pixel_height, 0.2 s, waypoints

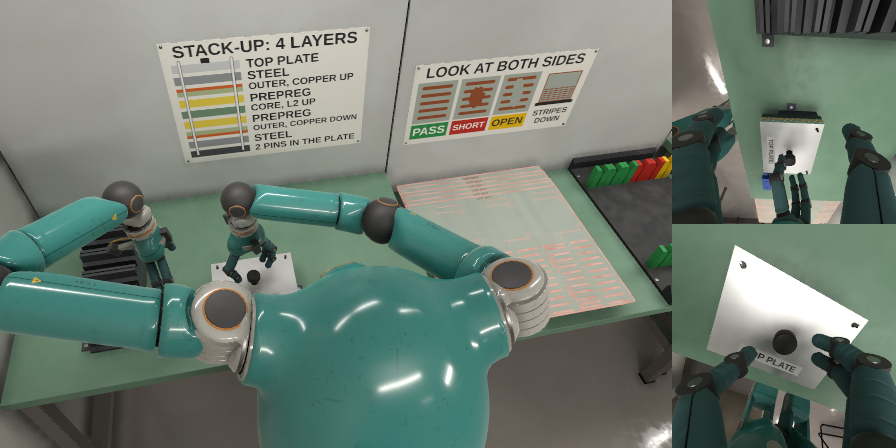R -167 994 728, 2 100 0, 75 -2 66, 61, tips 0 -40 145, 12 38 147, -12 39 147. L -332 932 671, 16 99 3, -21 0 98, 126, tips 0 75 146, 12 -74 146, -12 -74 147. Base. Camera 1115, 2 75 66, 100 -3 0

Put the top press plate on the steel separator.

R257260149500500500505t500497500i500503500m500502500 L170271183t500501500i500500500m500500500 B500500500
